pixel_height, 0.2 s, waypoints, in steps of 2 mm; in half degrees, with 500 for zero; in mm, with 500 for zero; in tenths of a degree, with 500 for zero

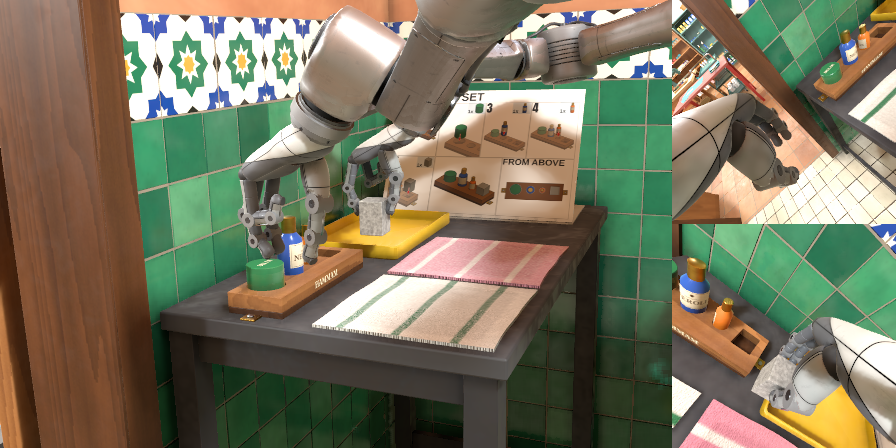R 55 265 1304, 1 100 0, -91 1 41, 36, tips 14 24 134, 26 76 135, 7 76 135, -11 46 60. L -58 210 829, 0 100 0, 79 0 -61, 40, tips 14 -23 134, 26 -79 135, 6 -78 135, -11 -43 71. Base. Camera 1186, -1 22 98, 100 4 0

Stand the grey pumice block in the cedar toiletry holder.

R345207462501502501485t502526493i498488497m499488496r500499501 L290246488500500500499t500500500i500500500m500500500r500500500 B500500500
